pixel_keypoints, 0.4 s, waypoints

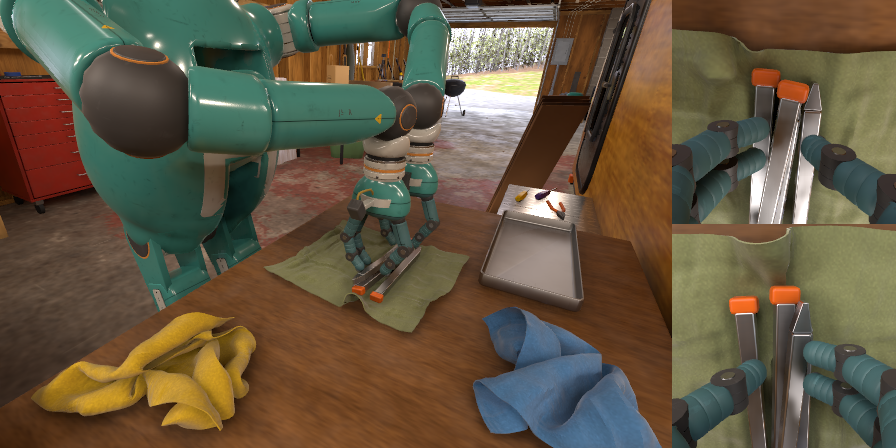R 63 64 586, -4 91 42, -85 -25 46, 23, tips 0 -20 145, 12 20 146, -12 20 146. L 130 25 675, -3 92 40, 85 23 -47, 21, tips 0 20 146, 12 -18 146, -12 -19 148. Base. Camera 1138, 3 -91 -41

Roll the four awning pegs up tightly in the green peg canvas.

R542453502552565496521549508t500492500i500507500m500507500 L574426502582524495554512506t500508499i500491500m500493499
